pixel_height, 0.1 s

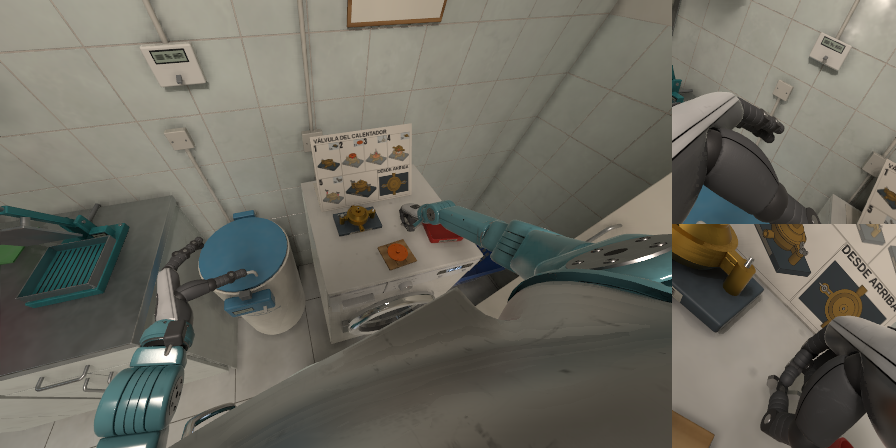R 272 698 549, -1 100 3, -26 -4 96, 2, tips 18 34 106, 18 57 109, 6 45 63. L -234 390 222, 46 33 83, 85 12 -51, 96, tips 15 12 123, 21 -106 124, 4 -106 125. Base. Camera 724, 0 78 62, 100 0 0

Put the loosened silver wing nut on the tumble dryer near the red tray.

R408228010500500500498t500504498i501493497m500500500 L217257334 B500500500
